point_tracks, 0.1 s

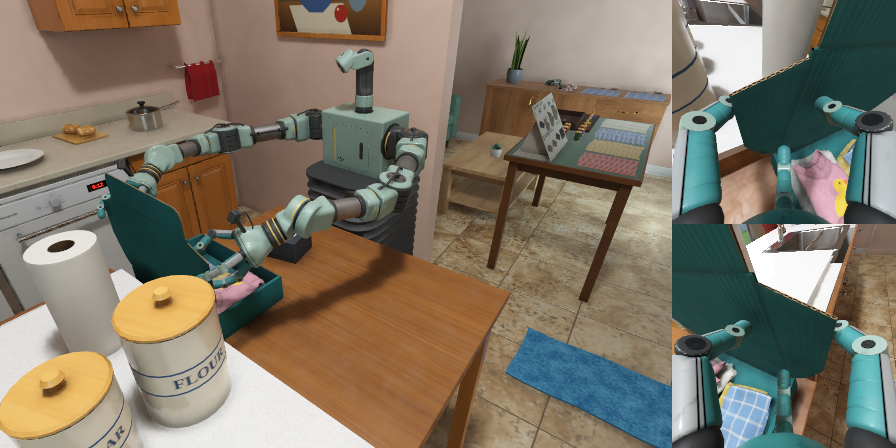R -563 -14 1033, -14 77 -62, -71 36 61, 79, tips 0 -48 147, 41 24 147, -41 24 146. L -276 99 828, -87 49 -10, -49 -83 26, 79, tips 0 48 147, 42 -24 147, -41 -24 146. Base. Camera 710, -1 -87 -50
0: (141.7, 185.4, 1.108)
1: (128.5, 210.6, 1.003)
2: (114.2, 224.5, 1.064)
3: (0.000, -0.048, 0.147)
4: (0.041, 0.024, 0.147)
5: (-0.041, 0.024, 0.146)
10: (254.7, 241.8, 0.840)
11: (194.6, 249.8, 0.841)
12: (213.9, 290.4, 0.815)
13: (0.000, 0.048, 0.147)
14: (0.042, -0.024, 0.147)
15: (-0.041, -0.024, 0.146)
base: (0.000, 0.000, 0.000)

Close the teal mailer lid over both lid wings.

0: (142.0, 184.8, 1.108)
1: (128.5, 209.8, 1.002)
2: (115.0, 224.2, 1.064)
3: (0.000, -0.048, 0.146)
4: (0.042, 0.024, 0.147)
5: (-0.042, 0.024, 0.146)
10: (254.9, 241.7, 0.840)
11: (194.8, 249.3, 0.840)
12: (214.2, 290.2, 0.817)
13: (0.000, 0.047, 0.147)
15: (-0.042, -0.024, 0.146)
base: (0.000, 0.000, 0.001)
